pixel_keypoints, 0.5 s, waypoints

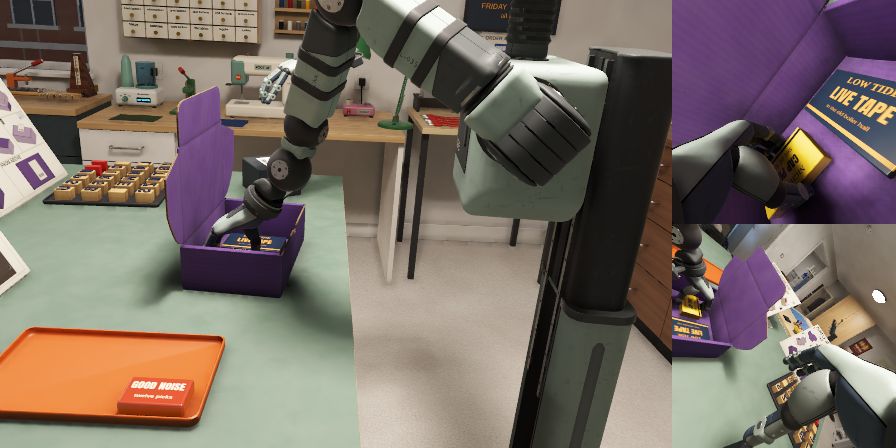R -103 -255 1221, -27 93 23, -82 -10 -56, 81, tips 13 -10 103, 18 88 105, 4 89 106, -11 90 102. L -173 66 985, -3 93 36, 99 7 -10, 45, tips 13 -8 104, 18 -66 105, 4 -66 105, -11 -66 102. Base. Camera 442, 5 -93 -36

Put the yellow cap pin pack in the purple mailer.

R465236500t500500501i500501500m500500500 L397457500418558500379553500t500504500i500497500m500497500r500497500 B500500500
